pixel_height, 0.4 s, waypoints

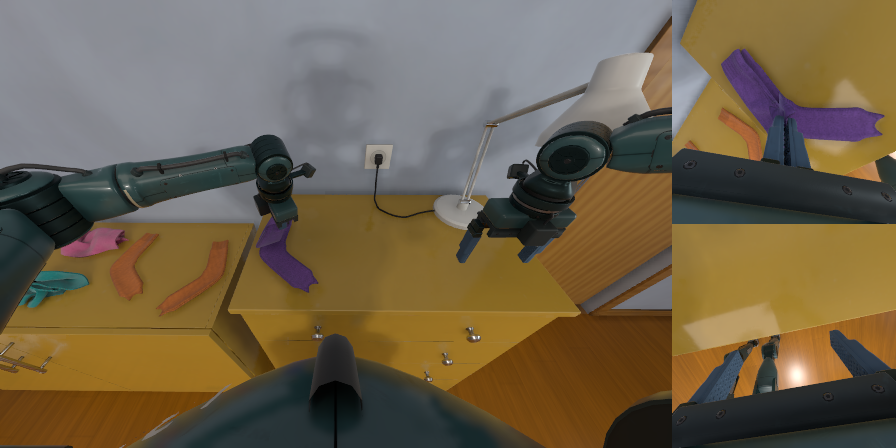R 301 334 271, 1 100 1, 100 -1 0, 110. L -138 380 411, -13 96 26, 49 29 -82, 3. Base. Head 0 43. Camera 876, 0 68 73, 100 0 0

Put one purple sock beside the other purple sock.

R493254541 L291250443493494496499 B500500500 E500500
